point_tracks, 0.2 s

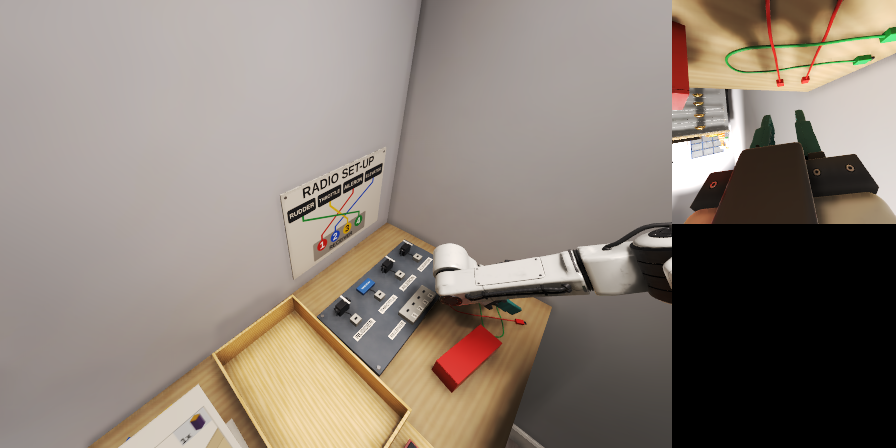R 459 207 665, 82 51 25, 12 -60 79, 32. Base. Head -45 38. Camera 655, 0 -79 -61
0: (478.0, 281.1, 0.634)
1: (513.1, 310.1, 0.644)
2: (504.8, 293.5, 0.685)
base: (0.000, 0.000, 0.000)
head: (-0.778, 0.661)

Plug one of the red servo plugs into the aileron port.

0: (478.5, 284.9, 0.650)
1: (514.9, 314.3, 0.652)
2: (507.9, 297.6, 0.693)
head: (-0.776, 0.662)
